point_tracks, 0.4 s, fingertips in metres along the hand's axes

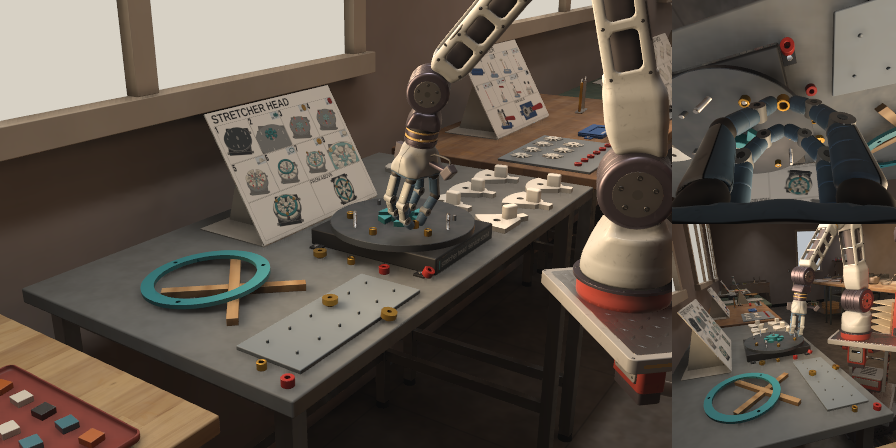R 137 -14 1445, -10 89 45, -76 23 -62, 10, tips 18 -14 146, 18 13 146, -18 5 145, -18 -6 145. Base. Camera 584, -2 -94 -34
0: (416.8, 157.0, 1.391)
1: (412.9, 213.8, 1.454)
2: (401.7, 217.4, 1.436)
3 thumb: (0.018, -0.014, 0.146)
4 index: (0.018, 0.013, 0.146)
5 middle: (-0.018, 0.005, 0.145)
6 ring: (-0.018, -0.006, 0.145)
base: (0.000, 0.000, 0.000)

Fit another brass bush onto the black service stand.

0: (445.0, 137.5, 1.467)
1: (438.2, 192.5, 1.528)
2: (431.4, 194.6, 1.516)
3 thumb: (0.018, -0.002, 0.142)
4 index: (0.018, -0.003, 0.140)
5 middle: (-0.018, -0.007, 0.139)
6 ring: (-0.018, 0.006, 0.139)
